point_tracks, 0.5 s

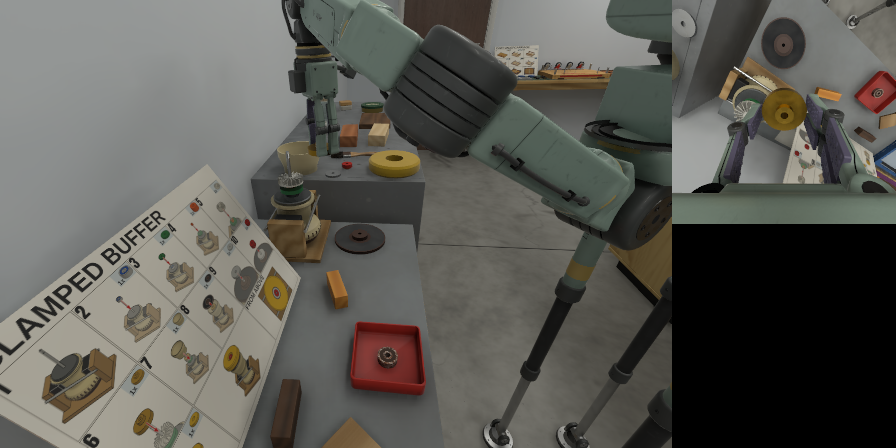R -32 -167 655, 5 85 52, 45 44 -77, 54. Camera 470, -4 -85 -52
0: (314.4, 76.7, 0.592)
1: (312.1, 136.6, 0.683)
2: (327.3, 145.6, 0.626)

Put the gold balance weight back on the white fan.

0: (277.2, 75.5, 0.632)
1: (279.7, 132.7, 0.720)
2: (289.7, 140.0, 0.670)
